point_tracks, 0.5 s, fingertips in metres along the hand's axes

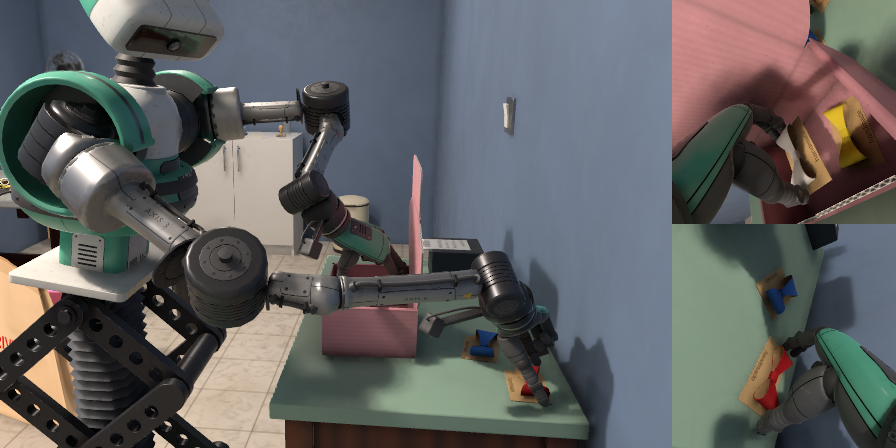R 290 223 892, 46 87 16, 14 -25 96, 92, tips 15 -7 125, 23 101 125, 6 100 125, -10 40 66, -21 39 60. L 57 106 1082, 2 74 67, -100 -2 6, 72, tips 15 0 125, 23 -87 125, 6 -86 125, -10 -42 56, -22 -41 51. Base. Camera 450, 1 -97 -25
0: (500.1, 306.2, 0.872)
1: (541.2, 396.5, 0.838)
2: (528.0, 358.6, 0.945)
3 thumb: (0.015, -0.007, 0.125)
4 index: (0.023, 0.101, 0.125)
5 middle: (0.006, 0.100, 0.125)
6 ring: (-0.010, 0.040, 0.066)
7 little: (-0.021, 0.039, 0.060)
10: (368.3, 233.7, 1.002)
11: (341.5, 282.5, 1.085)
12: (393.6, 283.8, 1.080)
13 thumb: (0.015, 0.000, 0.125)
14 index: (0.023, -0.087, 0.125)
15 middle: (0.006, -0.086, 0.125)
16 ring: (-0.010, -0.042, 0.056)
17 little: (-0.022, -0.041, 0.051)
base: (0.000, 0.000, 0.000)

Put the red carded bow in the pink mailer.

0: (499.8, 305.9, 0.872)
1: (539.9, 393.3, 0.845)
2: (528.6, 360.8, 0.937)
3 thumb: (0.015, 0.001, 0.125)
4 index: (0.023, 0.090, 0.125)
5 middle: (0.006, 0.090, 0.125)
10: (367.5, 267.4, 1.016)
11: (346.0, 313.2, 1.099)
12: (387.9, 314.3, 1.094)
13 thumb: (0.015, -0.005, 0.126)
14 index: (0.023, -0.083, 0.125)
15 middle: (0.006, -0.084, 0.125)
16 ring: (-0.010, -0.043, 0.056)
17 little: (-0.021, -0.041, 0.052)
